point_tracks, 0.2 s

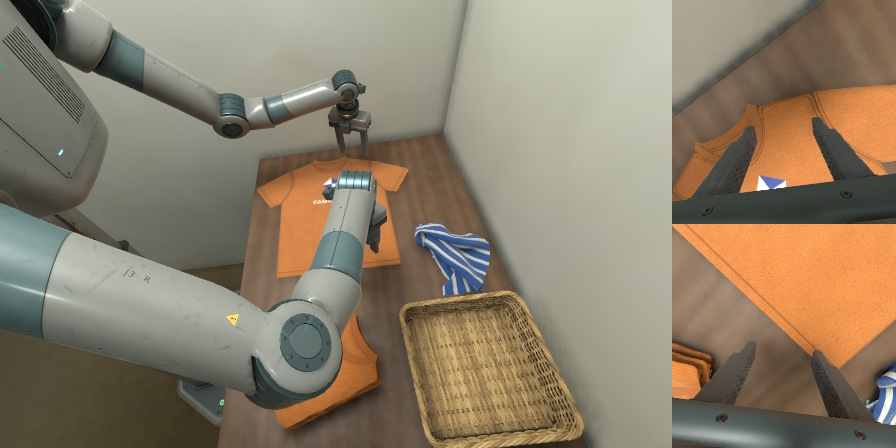R 70 88 789, 12 60 79, 77 -56 31, 73. L 63 -263 1073, 14 49 86, 91 27 -30, 73. Base. Camera 764, -12 -61 -79
0: (359.0, 229.7, 0.694)
1: (348.2, 267.0, 0.774)
2: (374.4, 246.1, 0.803)
10: (349.1, 123.7, 0.970)
11: (364.9, 152.2, 1.059)
12: (340.6, 147.3, 1.087)
base: (0.000, 0.000, 0.000)

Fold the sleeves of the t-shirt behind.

0: (361.7, 229.8, 0.711)
1: (349.6, 264.0, 0.796)
2: (378.4, 248.4, 0.815)
10: (350.0, 126.8, 0.980)
11: (365.3, 152.8, 1.074)
12: (340.9, 150.5, 1.095)
